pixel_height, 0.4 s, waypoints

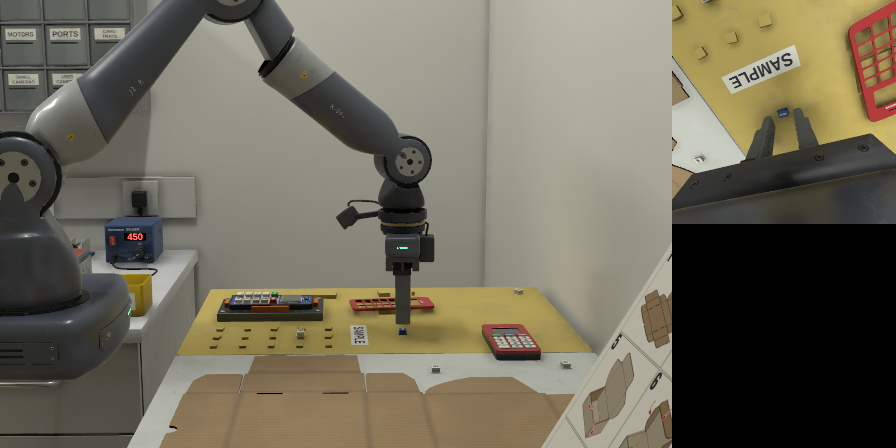R 95 362 1347, 1 100 0, 8 0 100, 28. Base. Camera 393, 0 17 99, 100 1 0

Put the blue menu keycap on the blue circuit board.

R402322016500497500493 B500500500
